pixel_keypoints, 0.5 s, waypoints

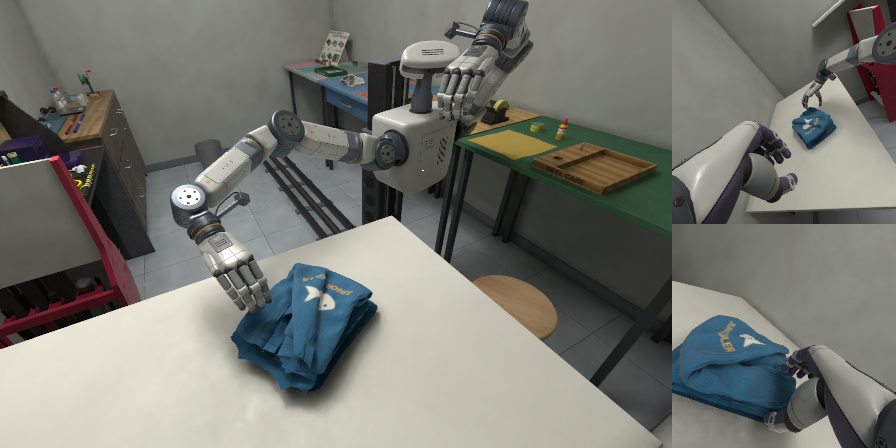R -160 138 636, 33 90 30, 60 5 -80, 67, tips 15 8 126, 21 88 126, 4 91 125, -12 92 122, -27 94 108. L 243 -236 687, -12 90 41, 69 -22 69, 22, tips 15 -28 124, 21 -66 125, 4 -65 125, -13 -67 121, -28 -68 109. Base. Camera 1362, -5 -81 -58

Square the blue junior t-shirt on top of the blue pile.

R393518495414596472429604487t500512499i500492500m500493500r500494500l500495502 L628240500617334503606334497t500501500i500499500m500500500r500500500l500501500 B500500500
